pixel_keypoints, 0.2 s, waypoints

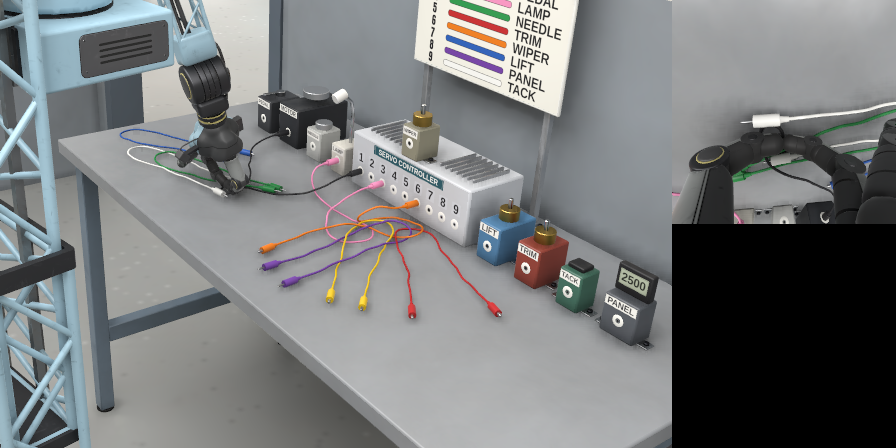R -239 -85 2048, 8 73 68, -66 -47 59, 0, tips 0 -13 159, 30 125 157, 0 8 162, -30 125 157. Camera 866, 4 -89 -45

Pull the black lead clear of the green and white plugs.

R382373499393441499388435499t500506496i500492507m500490493r500493506
